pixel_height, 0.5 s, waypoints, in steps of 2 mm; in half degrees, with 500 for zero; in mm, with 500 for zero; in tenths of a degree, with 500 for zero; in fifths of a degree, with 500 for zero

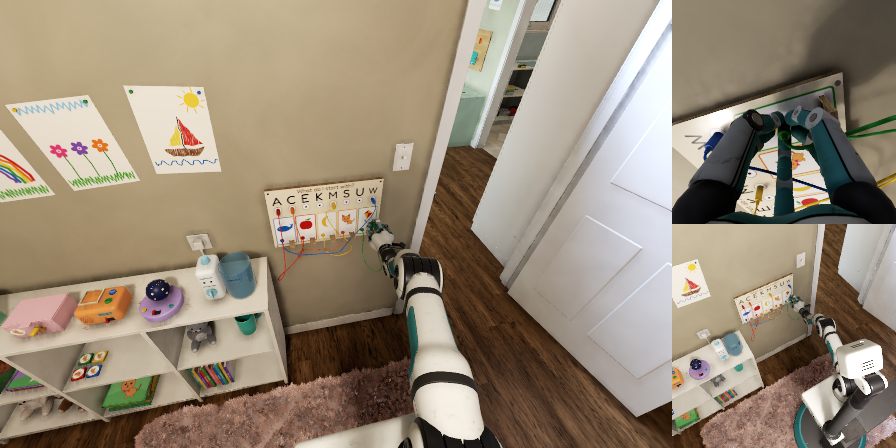R 169 810 953, -20 0 98, -93 31 -19, 15, tips 0 -13 148, 15 -4 147, 10 14 147, -9 13 148, -19 -6 147. Base. Head -12 40. Camera 1668, 0 64 77, 100 0 0

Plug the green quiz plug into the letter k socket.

R373224429500499500486t500506497i489503496m495492497r504493496l510503497 B500500500
